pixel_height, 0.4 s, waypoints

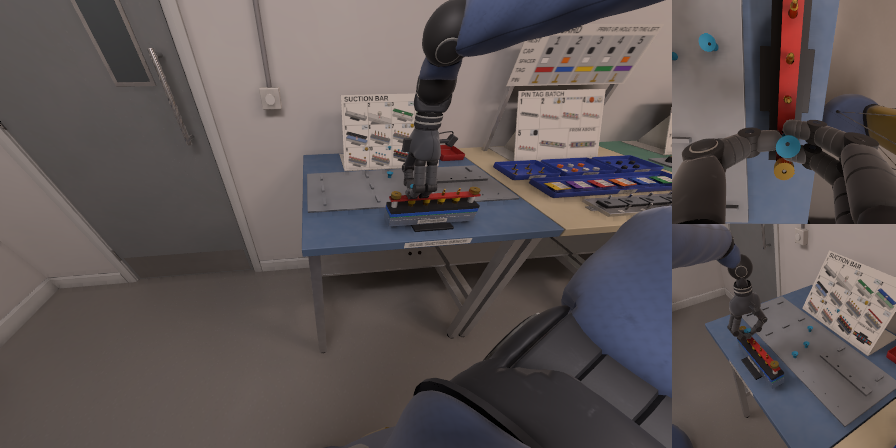R 215 334 552, 2 100 -3, 10 -3 -99, 0, tips 0 -14 159, 15 8 160, -15 8 160. Base. Camera 428, 0 63 78, 100 0 0

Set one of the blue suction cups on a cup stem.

R412192094500500500510t500493501i500509500m500510500
